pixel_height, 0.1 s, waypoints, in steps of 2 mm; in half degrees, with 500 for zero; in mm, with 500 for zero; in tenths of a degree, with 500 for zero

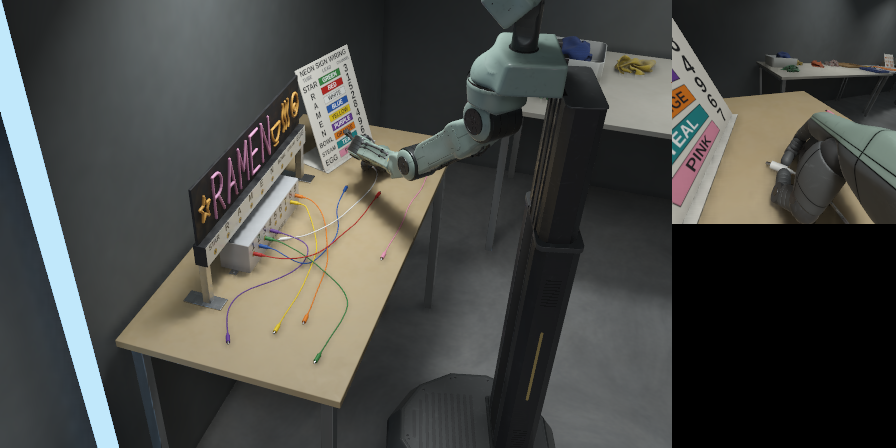R 139 1457 2370, -20 87 45, 89 -4 46, 0, tips 22 41 128, 25 65 130, 8 52 79, -14 49 71. Base. Camera 2305, 0 59 81, 100 0 0

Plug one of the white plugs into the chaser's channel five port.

R372165427499499500500t501506498i501494497m500501498r500501498 B500500500
